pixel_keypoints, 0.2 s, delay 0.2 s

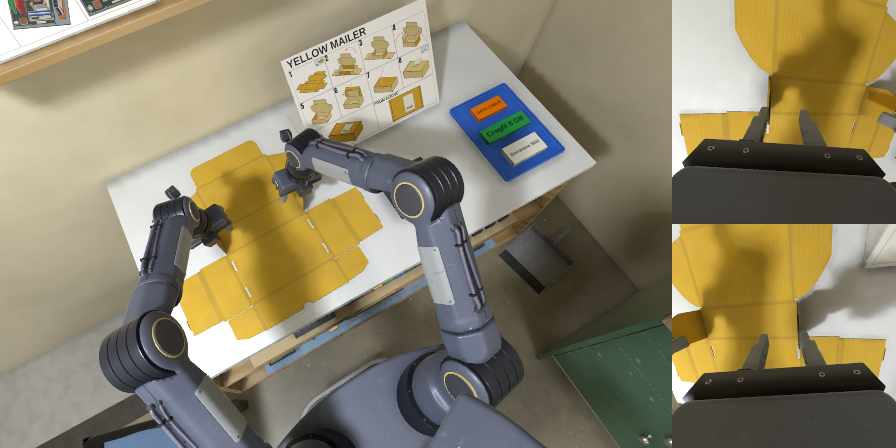R -111 -78 1115, -21 35 91, 85 -40 35, 44. L -288 22 1078, 12 17 98, 83 -55 -1, 44. Base. Camera 1078, -3 -40 -92

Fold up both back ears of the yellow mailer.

R453443537430482521454470531 L380502547414494536393519545 B500500500
